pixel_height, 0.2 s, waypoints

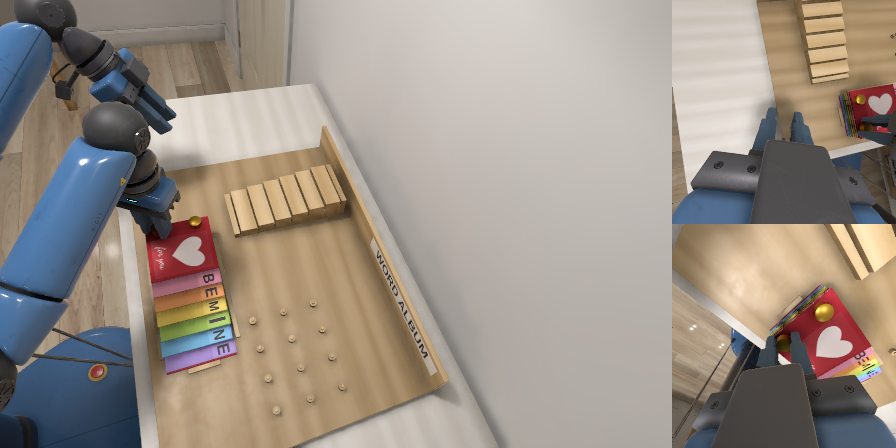R -228 620 388, 0 100 0, 97 0 -23, 21. L -245 548 577, 57 82 0, 0 0 -100, 24. Base. Camera 692, 12 82 56, 99 -14 0

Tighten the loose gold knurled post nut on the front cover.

R156225072501609500479 L163119144 B500500500
